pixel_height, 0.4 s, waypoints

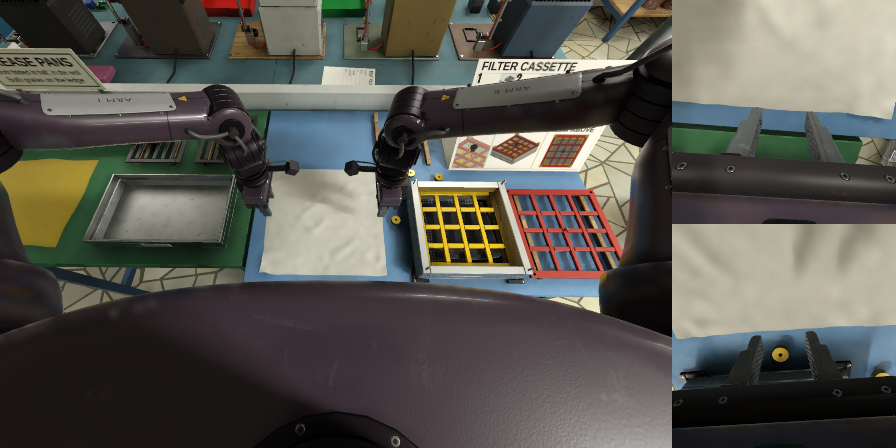R 119 582 328, 0 100 0, 0 0 100, 44. L -179 583 330, 0 100 0, -1 0 -100, 44. Base. Camera 669, 0 91 42, 100 0 0

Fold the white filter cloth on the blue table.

R376216022501500500500 L271215022501500500500 B500501500
